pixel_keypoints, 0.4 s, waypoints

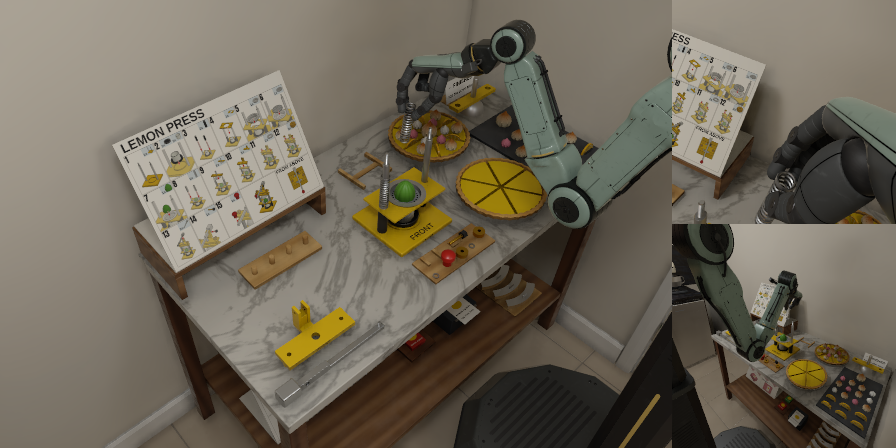R 165 -253 1354, -35 74 57, -67 -62 40, 13, tips 20 40 148, 31 70 149, 7 74 149, -14 52 67. Base. Camera 1116, -1 -70 -71

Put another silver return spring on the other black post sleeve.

R622226497601304499594298496t501516495i499494498m500491496r500500500 B500500500
